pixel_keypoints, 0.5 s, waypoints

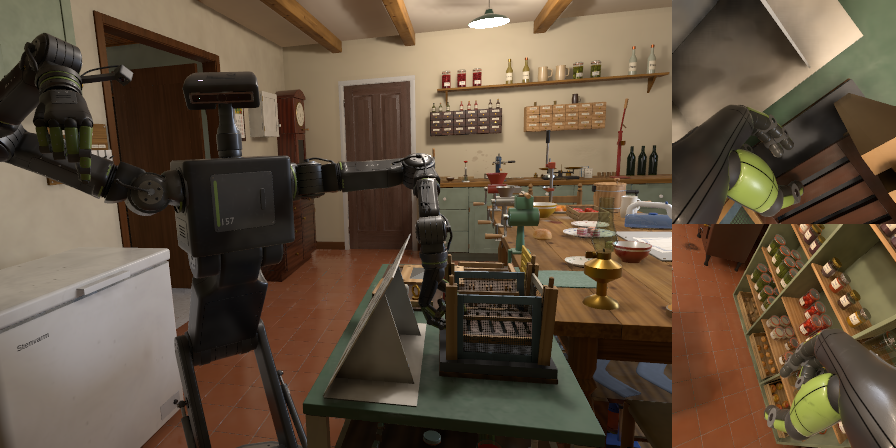R -403 -79 723, 4 98 17, 52 13 -85, 22, tips 15 21 124, 15 72 125, 6 43 74, -10 40 66, -21 39 60. L 287 225 1096, 68 73 -4, 70 -67 -27, 35, tips 15 -22 124, 24 -72 125, 7 -72 125, -10 -40 66, -21 -39 60. Base. Camera 514, -4 -98 -17

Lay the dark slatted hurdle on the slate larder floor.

R239309500249424497250425503t500500500i500500500m500500500r500500500l500500500 L586588499t500500500i500500500m500500500r500500500l500500500 B500500500
